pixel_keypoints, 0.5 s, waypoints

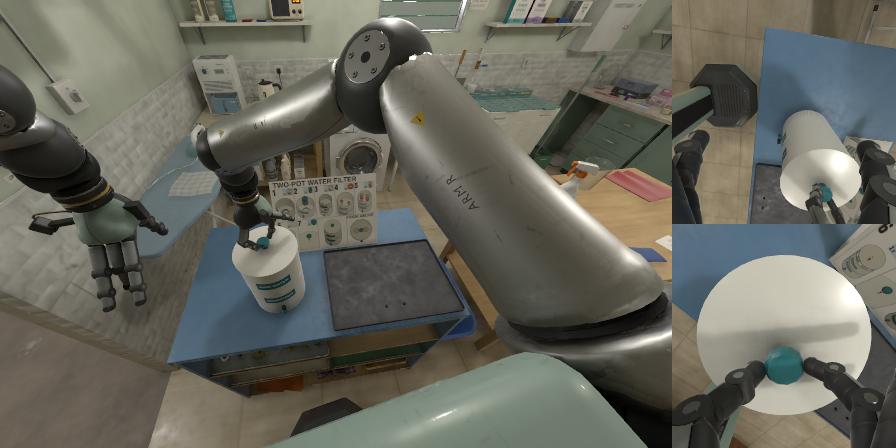R -205 44 623, 0 69 72, 54 -61 58, 32, tips 0 -25 145, 23 100 131, 0 24 147, -23 102 129. L -371 65 446, 0 69 72, -22 -70 68, 126, tips 0 75 145, 23 -103 129, 0 -74 147, -23 -103 129. Base. Head -16 46. Camera 1620, 0 -69 -72

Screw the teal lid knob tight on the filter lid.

R414477505422529513430517496t500531485i500492507m500454473r500491508 L270482500t500500500i500500500m500500500r500500500 B500500500
